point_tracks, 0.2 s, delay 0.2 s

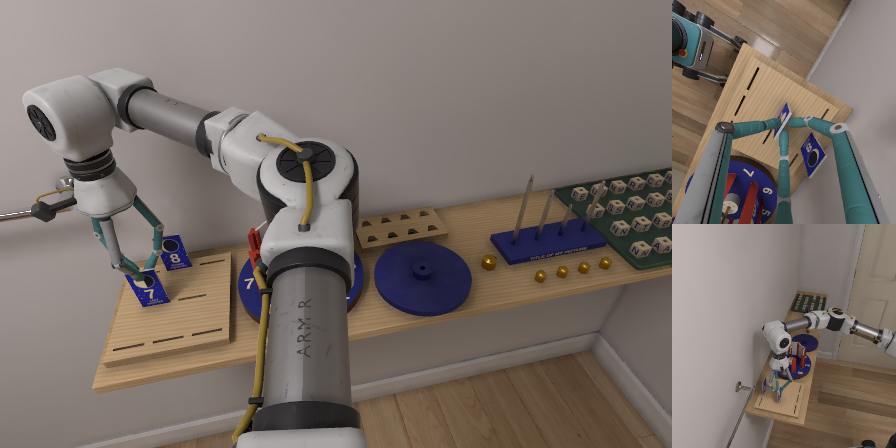R -343 81 705, 2 78 63, -18 -62 77, 10, tips 0 -12 199, 11 6 200, -9 5 200. Base. Camera 592, -7 -77 -64
0: (114.8, 215.4, 0.629)
1: (137.8, 275.6, 0.693)
2: (141.1, 263.4, 0.716)
3: (0.000, -0.012, 0.199)
4: (0.011, 0.006, 0.200)
5: (-0.009, 0.005, 0.200)
base: (0.000, 0.000, 0.000)

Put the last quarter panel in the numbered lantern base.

0: (114.3, 215.2, 0.629)
1: (137.9, 273.7, 0.696)
2: (140.3, 264.7, 0.713)
3: (0.000, -0.011, 0.200)
4: (0.004, 0.002, 0.200)
5: (-0.007, 0.004, 0.200)
